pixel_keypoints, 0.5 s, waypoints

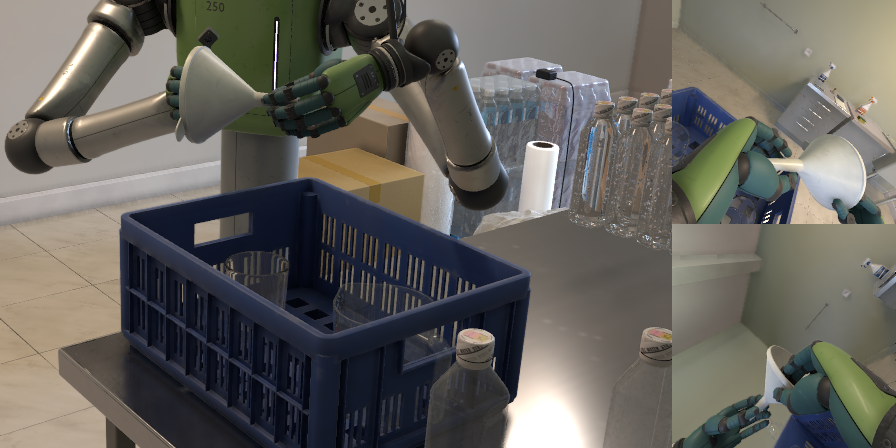R -155 -193 1447, 69 12 -71, -71 -9 -70, 0, tips 15 41 124, 21 58 125, 4 52 125, -12 51 122, -27 53 109. L -77 -166 1378, -92 21 32, 21 -42 88, 21, tips 15 -29 125, 21 -65 126, 4 -65 125, -13 -65 122, -27 -68 109. Camera 692, 6 -94 -35

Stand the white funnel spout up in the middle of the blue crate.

R338288500394293500382289500t497518493i500489496m500498499r500498499l500499500 L525276500443307493439314507t501488498i500508499m500505500r500511500l500510500
